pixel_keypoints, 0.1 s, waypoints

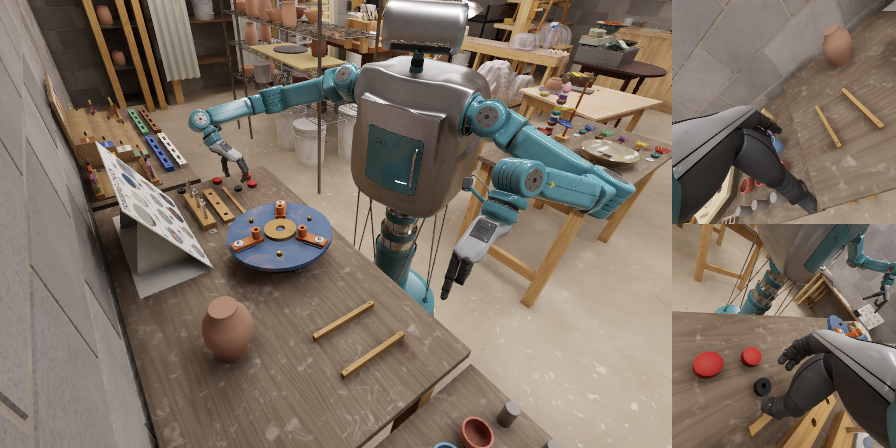R -374 -178 1263, -3 79 61, 92 27 -30, 56, tips 15 11 124, 24 82 126, 6 82 126. L 246 108 682, -3 79 62, 65 -45 61, 72, tips 15 12 123, 16 -106 124, 6 -44 74. Base. Camera 706, 3 -79 -61

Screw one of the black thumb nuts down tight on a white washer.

R394385503393427501407432505t500504500i500497500m500496500 L637510501629563498610597504t500499501i500501500m500500501 B500501500
